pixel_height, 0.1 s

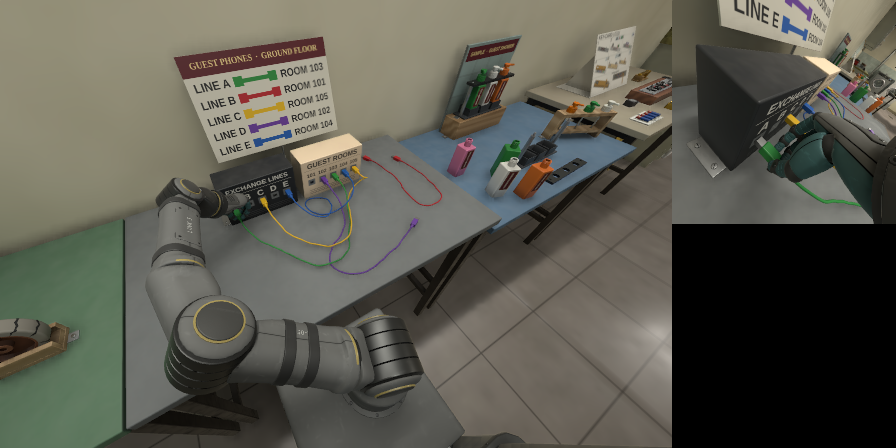R -276 509 480, -20 96 21, 73 0 68, 8, tips 12 27 105, 18 51 105, 2 44 106. Base. Camera 579, 0 75 66, 100 0 0

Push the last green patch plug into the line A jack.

R238214071500500500492t502518494i500491497m501492496 B500500500
